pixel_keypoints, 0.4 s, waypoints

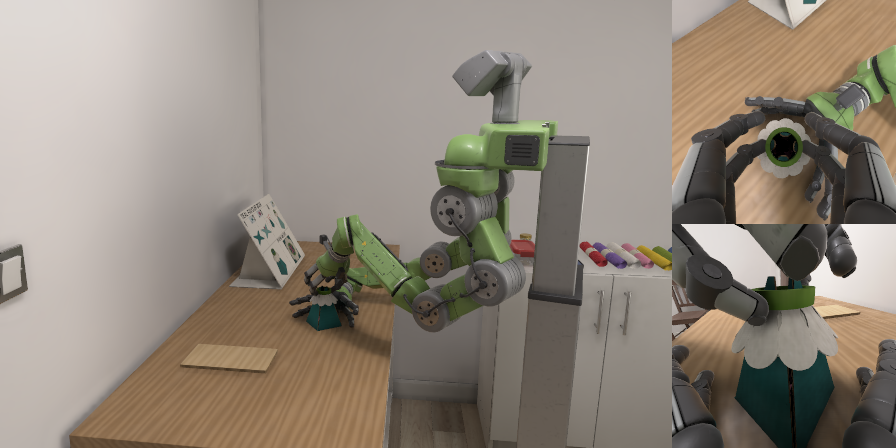R -41 268 1618, -39 33 -86, -92 -9 38, 126, tips 18 -100 127, 18 102 130, -18 91 137, -18 -90 137. L -42 182 1624, -32 65 69, 86 -11 50, 44, tips 18 30 147, 18 -29 147, -18 -26 146, -18 27 146. Base. Camera 657, 0 -97 -22

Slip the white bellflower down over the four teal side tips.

R506599523513631524469620524t500500500i500500500m500508495r500494497 L498554500497587503472594497t500509500i500490500m500501497r500499497 B500500500
